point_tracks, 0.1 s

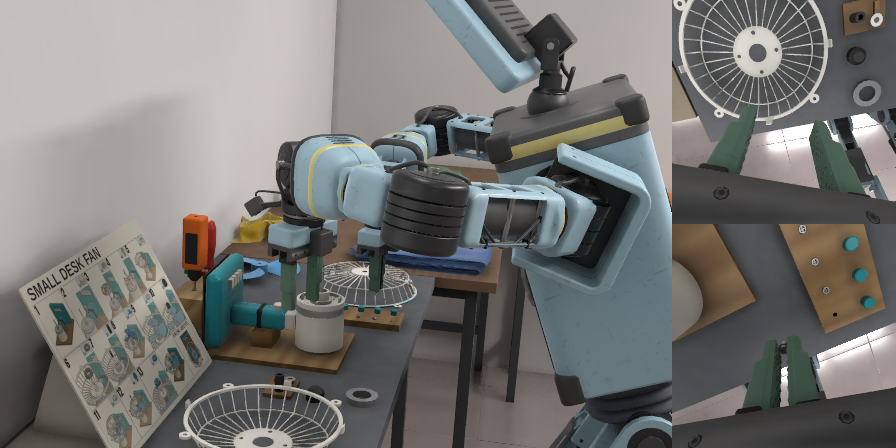R 80 120 1973, -5 96 26, 41 -22 88, 8. L -54 112 1511, -5 96 26, 60 -18 78, 48. Base. Camera 734, 5 -96 -26
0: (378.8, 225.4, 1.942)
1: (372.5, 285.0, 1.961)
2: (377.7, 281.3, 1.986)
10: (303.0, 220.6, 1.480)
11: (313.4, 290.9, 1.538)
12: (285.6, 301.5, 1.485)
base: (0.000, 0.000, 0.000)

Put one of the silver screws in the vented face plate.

0: (367.1, 213.6, 1.901)
1: (360.9, 274.0, 1.924)
2: (366.3, 271.6, 1.940)
10: (303.1, 220.9, 1.480)
11: (313.5, 291.2, 1.538)
12: (285.7, 301.8, 1.485)
